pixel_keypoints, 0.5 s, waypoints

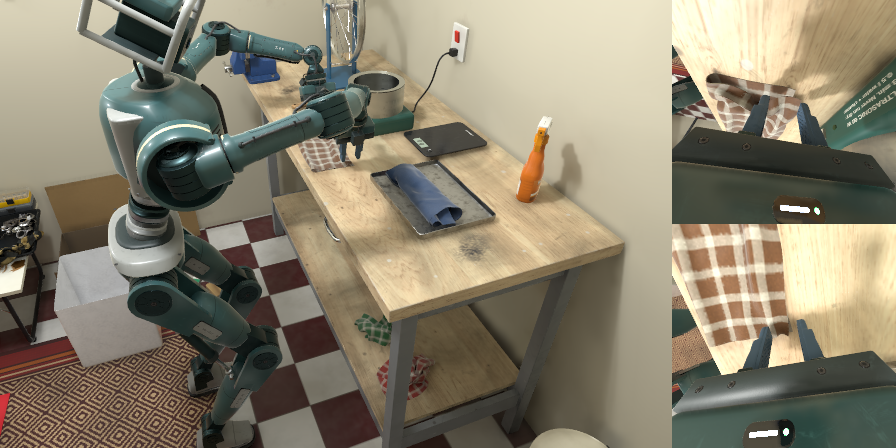R 42 -201 1466, -6 63 77, 94 -22 25, 36. L -45 -336 1643, 14 95 27, 94 -22 27, 40. Base. Camera 1647, -1 -79 -61

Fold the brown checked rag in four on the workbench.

R518334420505390424524385424 L483272452491332453473330470 B500500500
